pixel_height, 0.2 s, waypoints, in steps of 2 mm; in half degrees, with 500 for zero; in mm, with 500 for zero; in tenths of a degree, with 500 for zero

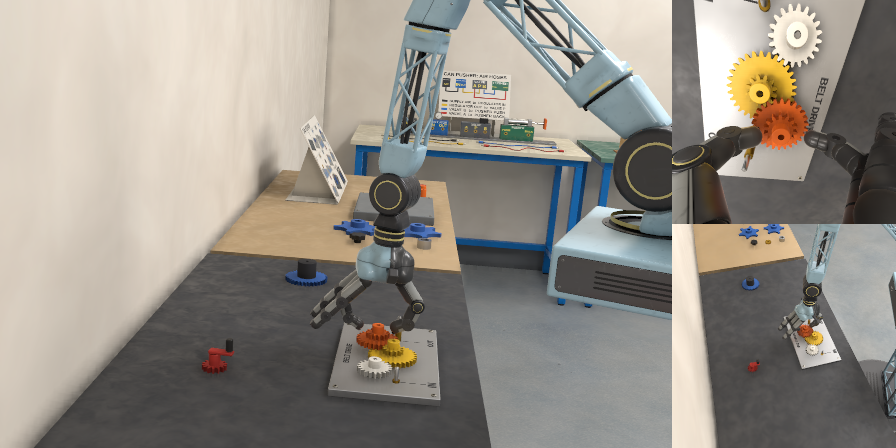R 115 598 1565, -6 100 0, -100 -6 -3, 52, tips 0 -39 161, 30 121 160, 0 35 163, -30 120 161. Base. Camera 1521, 1 24 97, 100 -6 0

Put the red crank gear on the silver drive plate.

R372319470500505500501t500500500i500503497m500501500r500504496 B500500500
